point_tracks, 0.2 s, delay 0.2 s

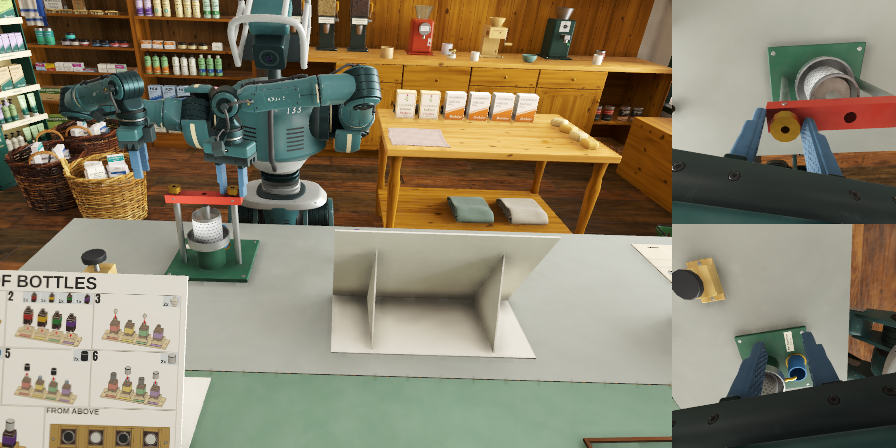R -490 -136 1181, -3 88 48, -5 -48 88, 40. L -245 -82 1118, -3 88 48, -96 -16 24, 40. Base. Camera 688, 3 -88 -47
0: (132.1, 122.1, 1.124)
1: (136.8, 173.4, 1.155)
2: (144.1, 164.5, 1.207)
10: (228.2, 140.2, 1.060)
11: (221.0, 186.9, 1.125)
12: (243.8, 190.4, 1.111)
base: (0.000, 0.000, 0.000)

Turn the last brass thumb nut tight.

0: (132.0, 122.1, 1.124)
1: (136.7, 173.4, 1.155)
2: (144.0, 164.5, 1.207)
10: (228.0, 140.3, 1.060)
11: (220.3, 191.5, 1.102)
12: (243.7, 185.9, 1.133)
